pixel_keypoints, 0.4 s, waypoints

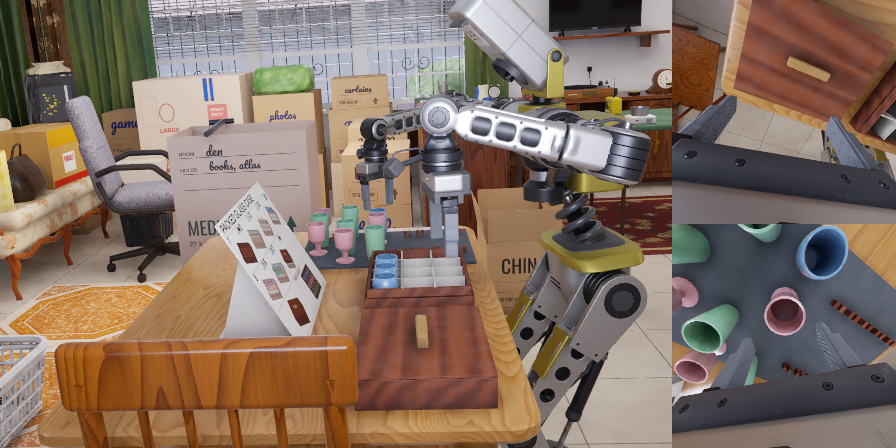R 119 -59 2091, 7 97 24, 76 -21 61, 76. L 179 27 1238, 6 97 24, -6 -24 97, 110. Base. Camera 1354, -6 -97 -25

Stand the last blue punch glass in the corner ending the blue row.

R538401546528465546551456545 B500500500
